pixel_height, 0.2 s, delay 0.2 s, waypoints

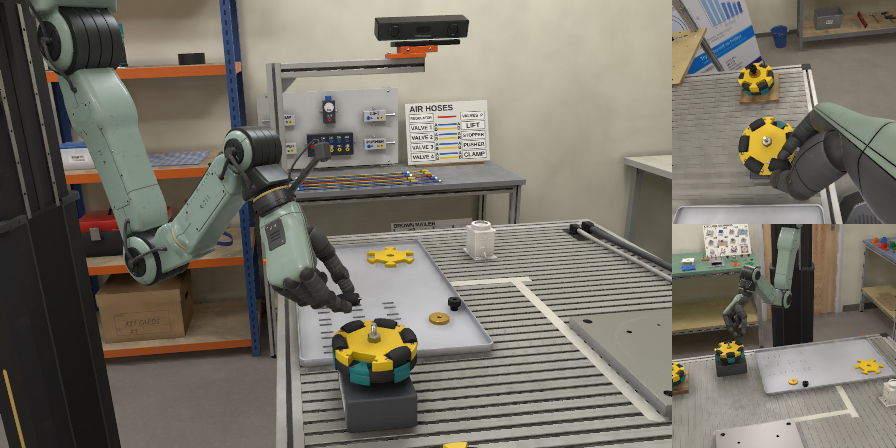R -2 358 765, 60 77 22, -19 40 -90, 7, tips 19 37 148, 21 72 150, 8 54 76, -14 52 67. Base. Camera 517, -1 30 95, 100 4 0

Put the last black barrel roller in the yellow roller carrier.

R351314160507509495493t502511497i501490497m500500500r500500500 B500500500
